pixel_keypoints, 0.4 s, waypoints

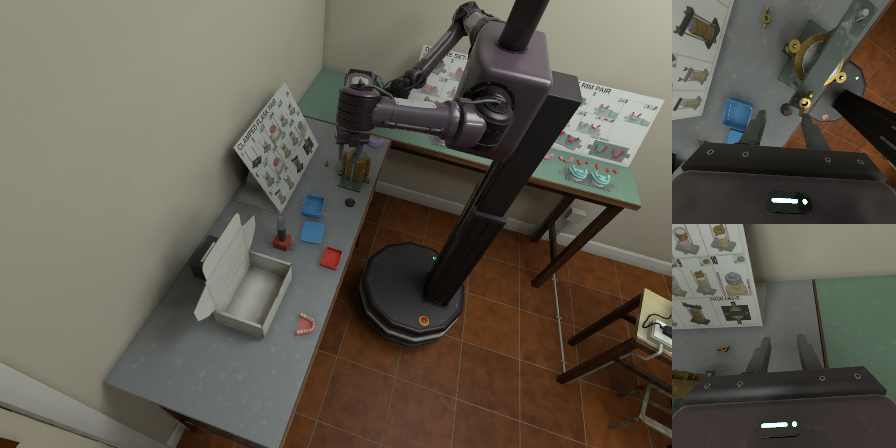R 75 -462 1499, -79 21 57, 25 -75 62, 38. L 47 -240 1288, -8 61 79, 99 -5 14, 50. Base. Camera 1039, 8 -62 -78

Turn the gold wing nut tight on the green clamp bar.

R542314501516338501519326501 L509349512514388514498393509 B500500500
